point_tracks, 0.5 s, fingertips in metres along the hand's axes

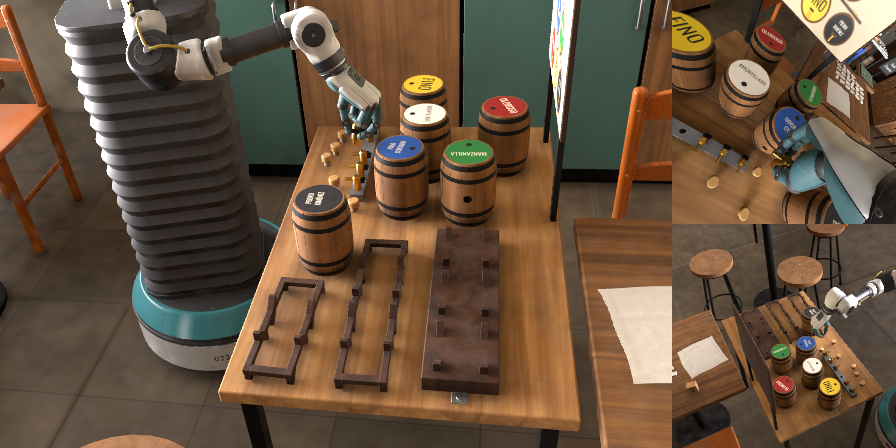R 41 -188 1456, -10 78 61, 97 21 -11, 9, tips 15 33 124, 23 57 125, 6 58 125, -10 43 56, -22 42 51. Base. Camera 918, -10 -79 -60
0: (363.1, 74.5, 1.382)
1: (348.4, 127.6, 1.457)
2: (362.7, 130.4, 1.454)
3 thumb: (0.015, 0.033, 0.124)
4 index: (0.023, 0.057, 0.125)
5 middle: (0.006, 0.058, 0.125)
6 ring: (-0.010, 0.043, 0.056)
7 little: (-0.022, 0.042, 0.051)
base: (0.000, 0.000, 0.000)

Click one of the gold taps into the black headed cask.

0: (357.3, 80.6, 1.332)
1: (346.8, 133.8, 1.413)
2: (355.3, 137.7, 1.405)
3 thumb: (0.015, 0.045, 0.121)
4 index: (0.022, 0.052, 0.123)
5 middle: (0.006, 0.052, 0.122)
7 little: (-0.021, 0.041, 0.051)
